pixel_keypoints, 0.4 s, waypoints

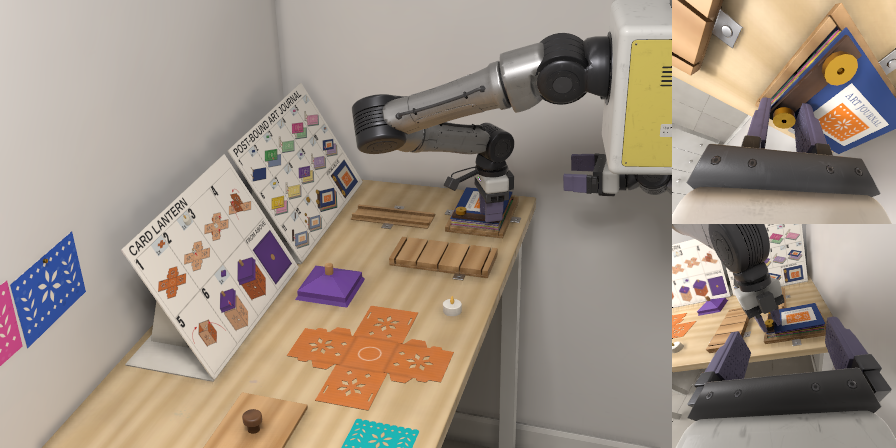R 529 -115 2190, -92 -7 37, 36 -47 81, 94. L 355 -28 2246, 6 88 48, -15 -46 87, 32. Base. Camera 1937, -6 -88 -47

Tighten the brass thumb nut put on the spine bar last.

R789425500 L654410500651476497655485504 B500500500
